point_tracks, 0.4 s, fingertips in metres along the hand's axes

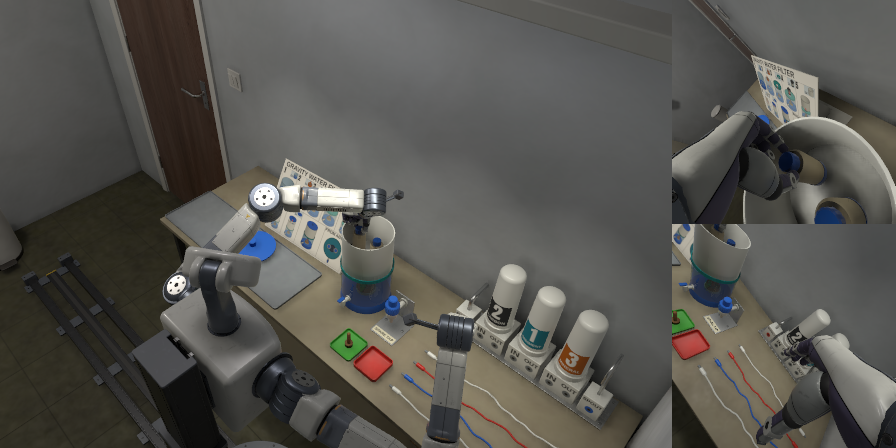R 275 301 1326, 1 74 67, 37 -63 69, 96, tips 15 -12 123, 21 106 124, 4 106 125, -13 107 122, -28 104 102. L 79 13 1793, 1 74 67, 49 58 -65, 15, tips 15 -26 124, 15 -68 125, 7 -44 74, -10 -41 66, -21 -39 60. Base. Camera 1519, -1 -74 -67
0: (453.3, 314.7, 1.245)
1: (441.0, 364.1, 1.286)
2: (451.7, 327.3, 1.366)
3 thumb: (0.015, -0.012, 0.123)
4 index: (0.021, 0.106, 0.124)
5 middle: (0.004, 0.106, 0.125)
6 ring: (-0.013, 0.107, 0.122)
7 little: (-0.028, 0.104, 0.102)
10: (359.3, 199.3, 1.713)
11: (361.3, 230.0, 1.782)
12: (355.9, 223.9, 1.805)
13 thumb: (0.015, -0.026, 0.124)
14 index: (0.015, -0.068, 0.125)
15 middle: (0.007, -0.044, 0.074)
16 ring: (-0.010, -0.041, 0.066)
17 little: (-0.021, -0.039, 0.060)
base: (0.000, 0.000, 0.000)

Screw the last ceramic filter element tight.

0: (453.0, 314.5, 1.245)
1: (440.7, 364.0, 1.286)
2: (451.5, 327.2, 1.366)
10: (359.2, 199.8, 1.714)
11: (360.2, 229.2, 1.788)
12: (356.7, 225.9, 1.800)
13 thumb: (0.016, -0.034, 0.122)
14 index: (0.016, -0.060, 0.123)
15 middle: (0.006, -0.044, 0.073)
16 ring: (-0.010, -0.041, 0.065)
17 little: (-0.021, -0.039, 0.059)
